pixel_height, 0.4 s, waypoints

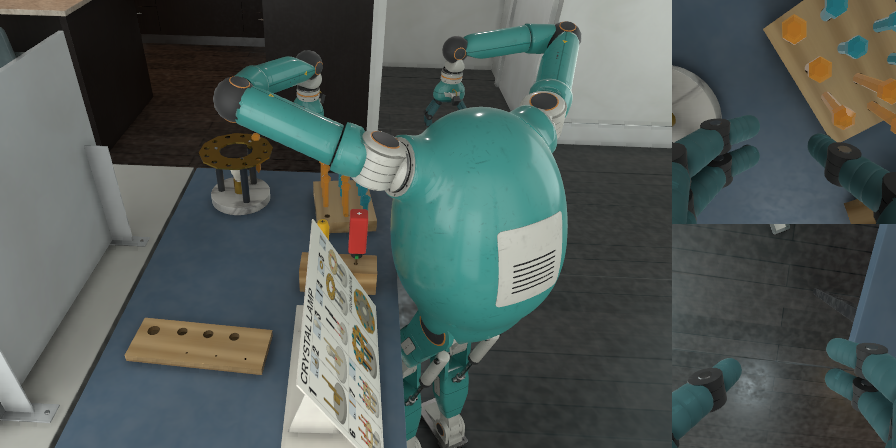R 337 717 1445, 0 100 0, -99 0 -13, 58, tips 0 -38 145, 12 37 147, -12 36 147. L -67 717 1317, -2 100 2, 87 3 -50, 32, tips 0 25 145, 12 -24 147, -12 -24 147. Base. Camera 933, 1 60 80, 100 -2 0

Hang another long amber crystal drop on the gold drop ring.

R443126216500500500501t500500500i500500500m500500500 L325164177498500498499t500500500i500500500m500500500 B500500500
